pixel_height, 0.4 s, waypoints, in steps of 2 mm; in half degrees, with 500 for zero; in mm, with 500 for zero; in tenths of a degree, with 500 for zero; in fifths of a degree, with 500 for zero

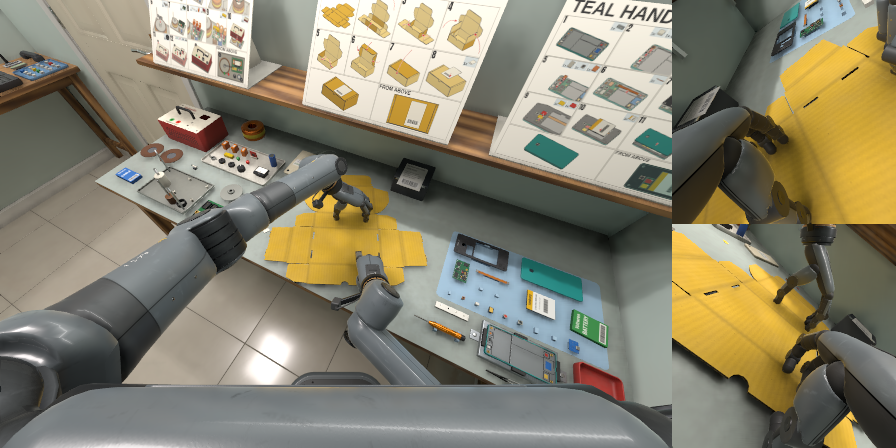R 77 666 295, 2 99 15, 3 -15 99, 29, tips 18 15 108, 27 78 109, 6 44 75, -13 40 67. L 49 652 501, 0 100 0, -100 0 -4, 75, tips 16 -2 123, 28 -95 125, 6 -92 123, -17 -94 121. Base. Head 0 54. Camera 1470, 0 81 59, 100 0 0

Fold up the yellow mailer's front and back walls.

R362274404500500500498t499501499i500500500m500500500r500499500 L349220400499500504501t500500501i500502500m500499501r500500500 B500500500 E500499
